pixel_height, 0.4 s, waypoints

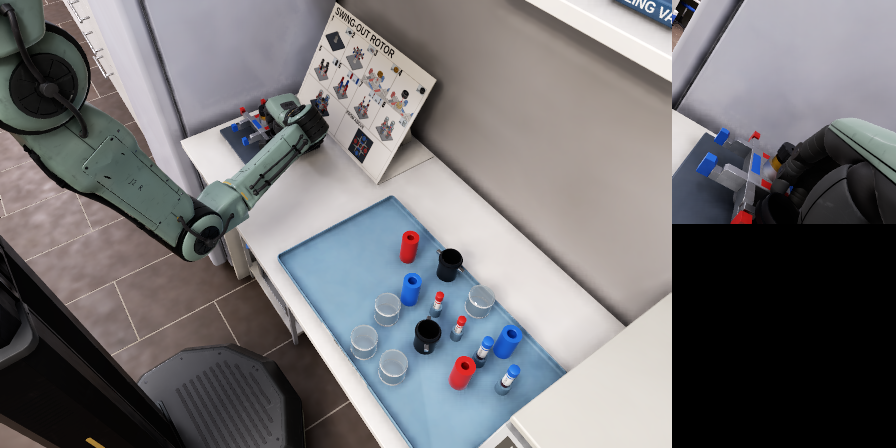R -162 866 987, -14 94 32, -35 -35 87, 40, tips 19 25 148, 31 84 150, 8 84 149, -13 51 67. Base. Camera 949, -1 79 62, 100 2 0

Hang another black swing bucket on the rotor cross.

R278131083500500500503t500499500i500501500m500502500r500499501 B500500500
